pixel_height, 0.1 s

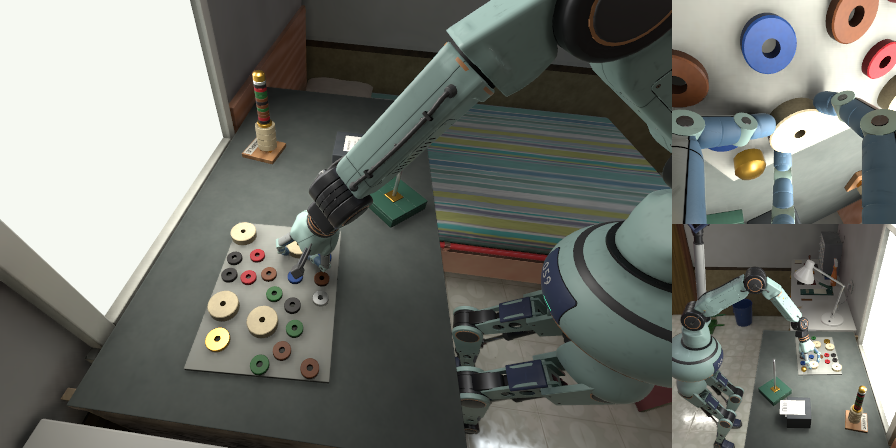R -42 551 423, -26 92 30, -60 -40 69, 45, tips 0 -16 133, 34 18 148, -32 17 148. Base. Camera 573, 4 74 67, 100 -5 0

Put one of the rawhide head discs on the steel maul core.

R303246030500500500485t500501499i489497498m512497498 B500500500
